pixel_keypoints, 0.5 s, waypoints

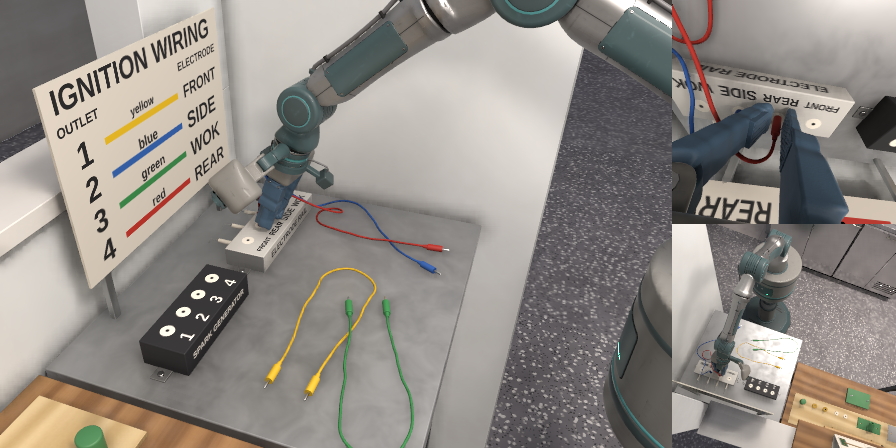R -127 -9 1063, -33 72 61, -43 46 -77, 16. Camera 1499, 1 -83 -55

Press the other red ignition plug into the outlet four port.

R475327439477425428471436423
